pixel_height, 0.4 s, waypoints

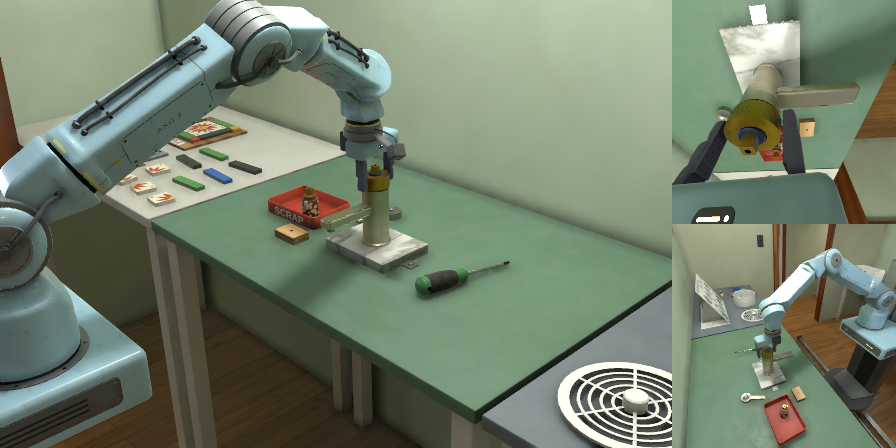R 32 533 1336, 0 100 0, -66 0 -75, 64. Base. Camera 680, -2 42 91, 100 4 0

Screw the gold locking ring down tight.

R367183147501484500461 B500500500
